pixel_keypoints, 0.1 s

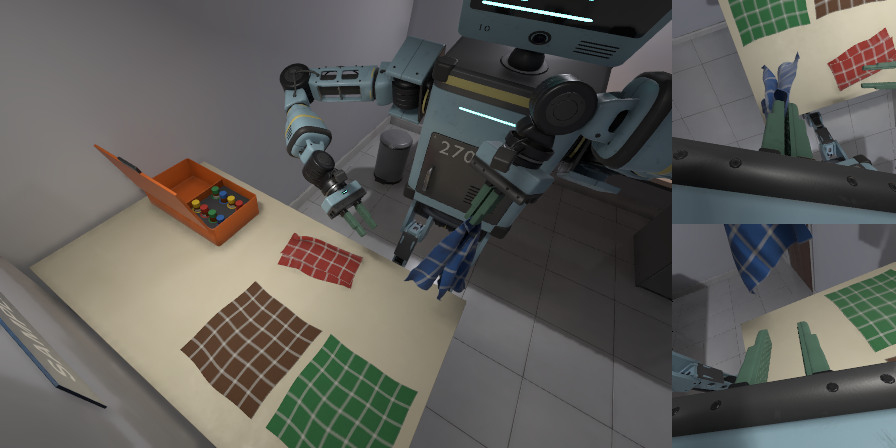R 80 10 797, 61 78 -13, -72 49 -49, 30. L 251 -14 554, -28 73 63, -45 -68 58, 3. Base. Camera 831, 6 -67 -74

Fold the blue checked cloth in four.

L680402500633482497640491503
